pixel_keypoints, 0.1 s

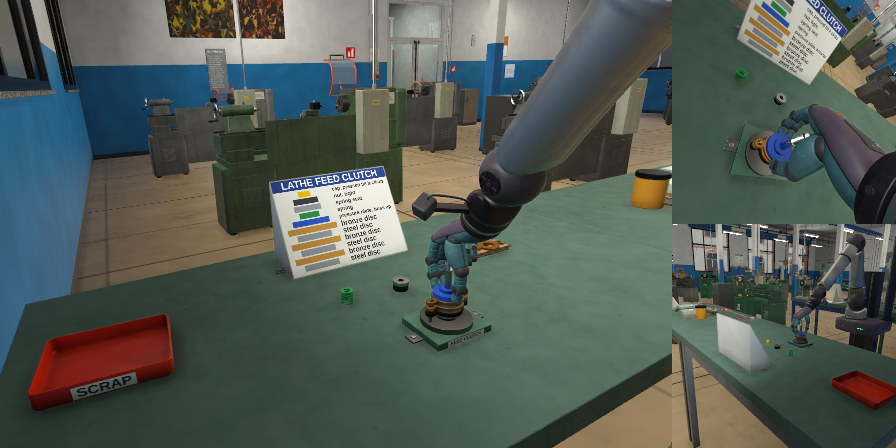R 181 103 678, 3 95 32, -22 -30 93, 42, tips 15 18 124, 24 75 125, 6 75 125, -10 42 56, -22 41 51. Base. Camera 395, -3 -95 -32

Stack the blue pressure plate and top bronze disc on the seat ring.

R614488500620608496601580503t500497500i500503500m500503500r500499501l500500500 B500500500
